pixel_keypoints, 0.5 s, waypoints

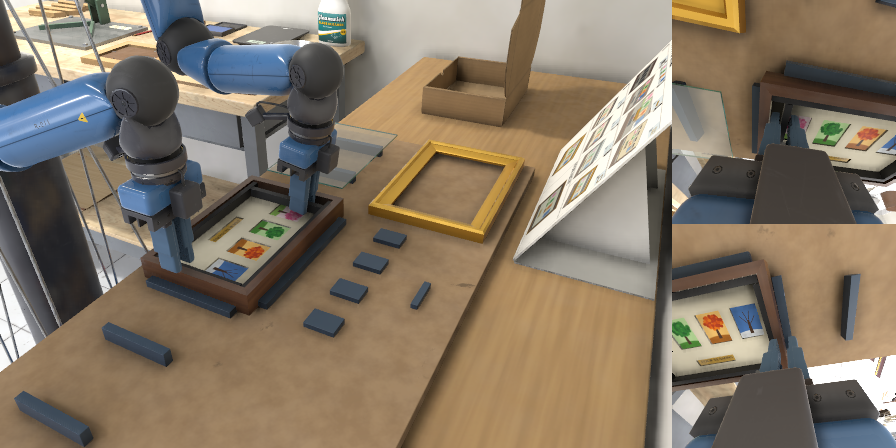R -208 43 734, 1 84 54, -47 49 -74, 14. L -54 -36 912, -12 78 61, -47 49 -73, 14. Base. Camera 515, -2 -84 -55

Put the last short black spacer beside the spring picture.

R325426500 L459357484452466480464451481 B500500500
